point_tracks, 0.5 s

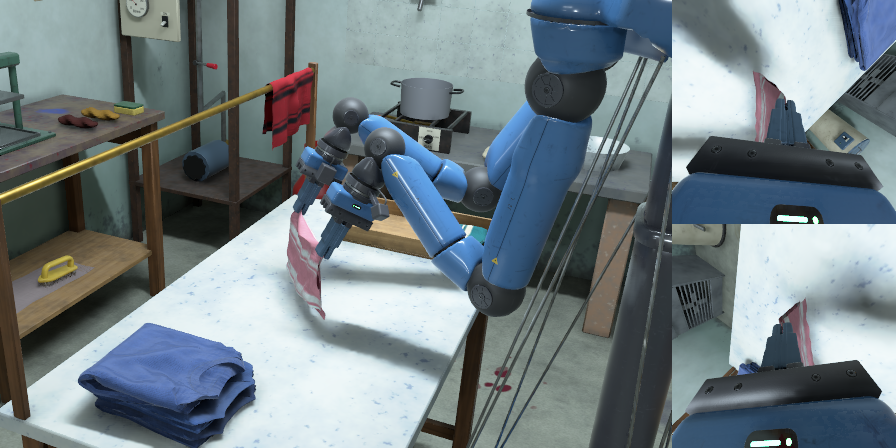R -76 -36 1603, -48 85 24, 84 36 40, 2. L -22 49 1408, -50 83 24, -83 -38 -41, 2. Base. Camera 759, 5 -92 -39
0: (326.2, 157.6, 1.575)
1: (295.3, 204.1, 1.599)
2: (304.1, 207.9, 1.608)
10: (355.4, 195.1, 1.380)
11: (318.5, 246.6, 1.404)
12: (328.4, 250.8, 1.413)
base: (0.000, 0.000, 0.000)

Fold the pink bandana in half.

0: (325.0, 157.9, 1.575)
1: (294.1, 204.3, 1.598)
2: (302.1, 207.8, 1.607)
10: (354.7, 195.3, 1.380)
11: (318.3, 246.9, 1.404)
12: (327.1, 250.7, 1.413)
base: (0.000, 0.000, 0.001)
